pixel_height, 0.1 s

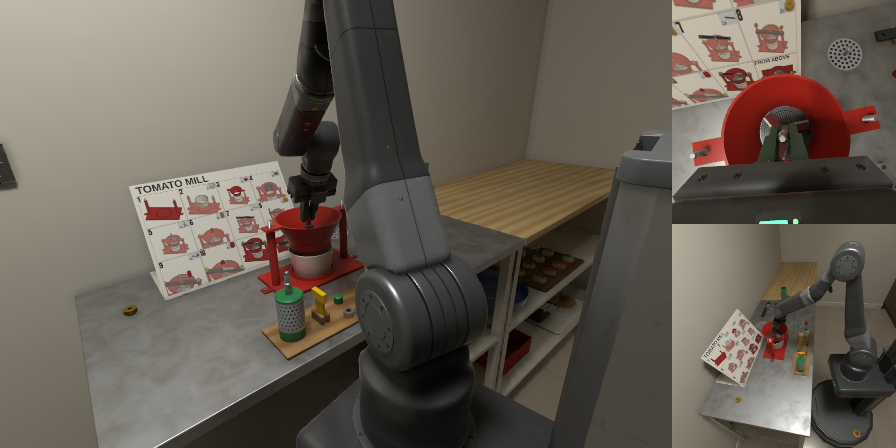R -87 307 863, -22 91 37, 86 0 51, 13. Base. Camera 475, -2 36 93, 100 4 0

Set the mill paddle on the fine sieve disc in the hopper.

R307217162500500500487 B500500500
